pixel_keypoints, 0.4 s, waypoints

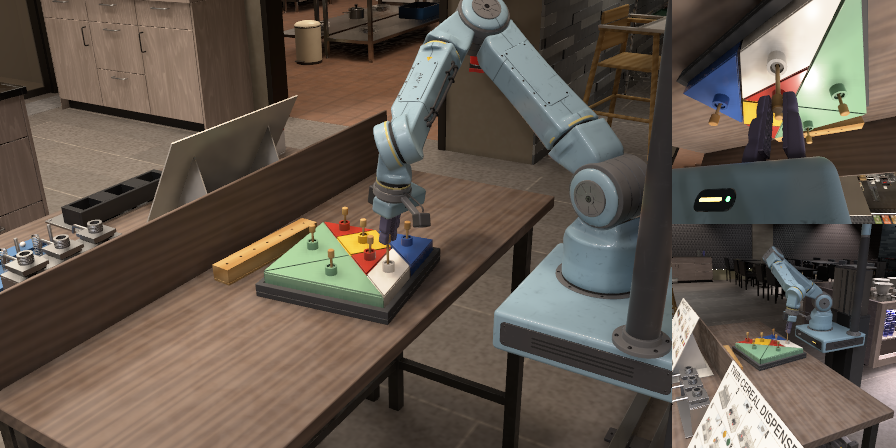R 94 23 1415, -8 86 51, -71 31 -63, 11. Base. Camera 1530, -4 -91 -41

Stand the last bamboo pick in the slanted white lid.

R556440503552522500545527505 B500500500
